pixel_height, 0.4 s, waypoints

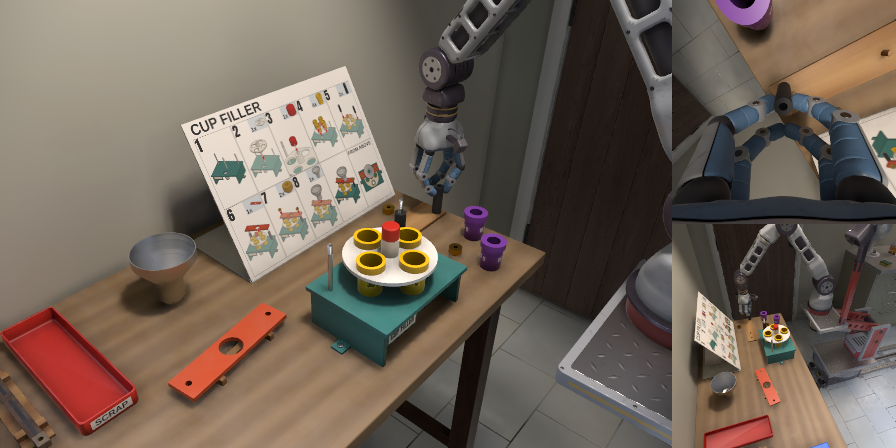R 202 589 1052, 0 100 0, -93 0 -37, 13, tips 18 -14 146, 18 14 146, -18 5 143, -18 -5 143. Base. Camera 657, 0 55 84, 100 1 0

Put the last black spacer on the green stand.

R435158129500491500488t500518492i500474488m500483492r500517492
